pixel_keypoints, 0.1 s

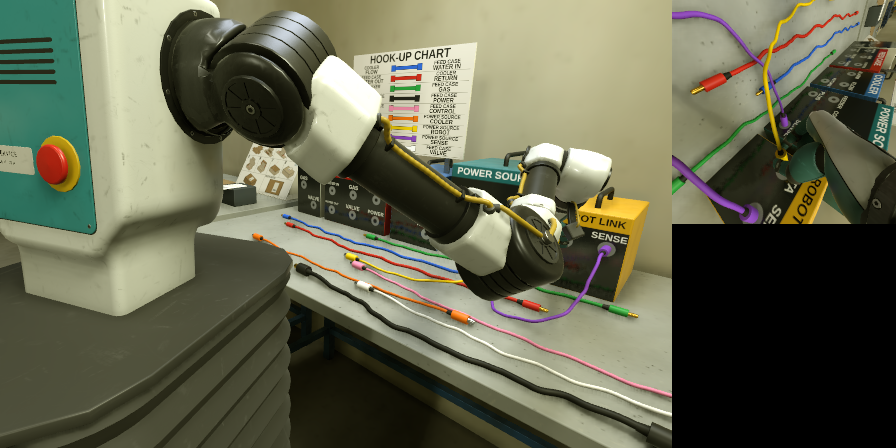R 477 44 829, 66 54 53, -68 13 72, 4, tips 15 34 124, 15 61 126, 7 45 62, -10 43 55, -22 42 50. Base. Camera 377, 3 -96 -28

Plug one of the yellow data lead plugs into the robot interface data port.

R696483503722528505713529499t502518494i502483494m500500500r500500500l501500500 B500500500
